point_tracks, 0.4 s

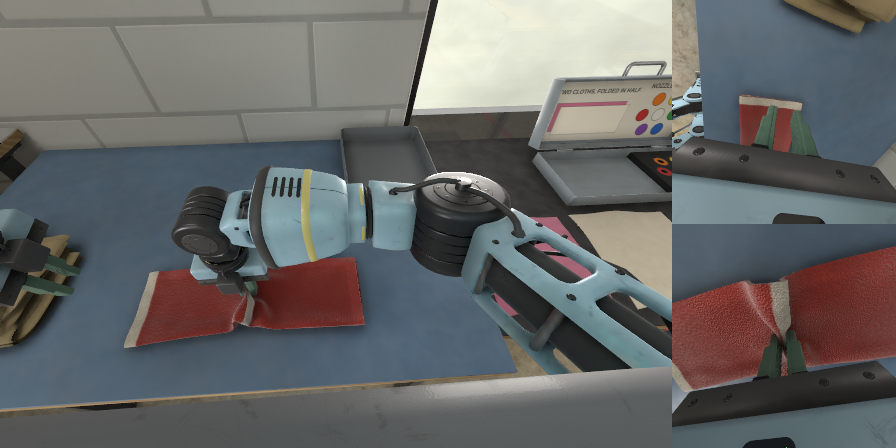R -169 124 521, -1 61 79, 100 -7 6, 9. L -417 86 417, -1 47 88, -10 -88 46, 20. Base. Head -4 52. Camera 1327, 0 -62 -79
0: (227.8, 255.4, 0.426)
1: (239.5, 288.3, 0.520)
2: (254.6, 287.1, 0.522)
10: (-28.8, 249.7, 0.311)
11: (67.9, 266.9, 0.426)
12: (58.5, 292.3, 0.408)
base: (0.000, 0.000, 0.000)
head: (-0.067, 0.905)

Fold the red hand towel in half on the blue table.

0: (214.6, 232.8, 0.379)
1: (231.4, 273.4, 0.474)
2: (245.5, 272.3, 0.475)
10: (-28.9, 249.6, 0.311)
11: (67.9, 266.8, 0.426)
12: (58.4, 292.2, 0.408)
head: (-0.069, 0.902)
